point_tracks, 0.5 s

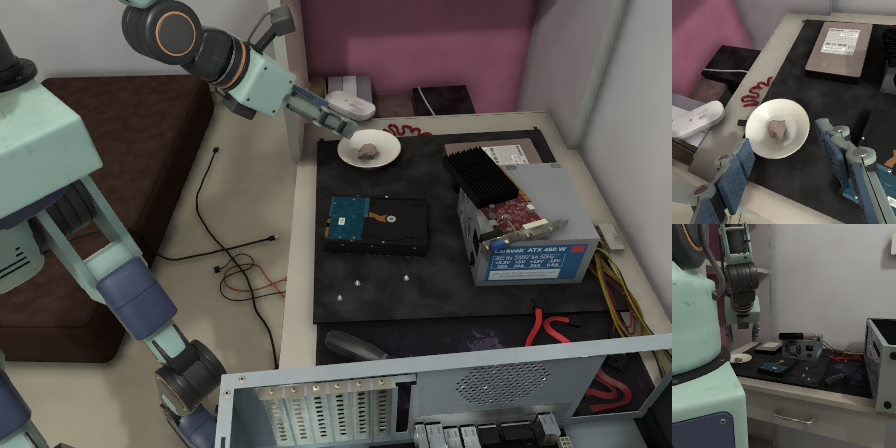R -10 -162 776, 64 17 75, 56 56 -61, 66. Camera 573, -6 -71 -70
0: (269.1, 84.0, 0.686)
1: (312.8, 102.0, 0.802)
2: (344.9, 127.1, 0.750)

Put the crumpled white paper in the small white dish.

0: (267.2, 82.8, 0.681)
1: (311.2, 101.2, 0.798)
2: (343.4, 126.4, 0.745)
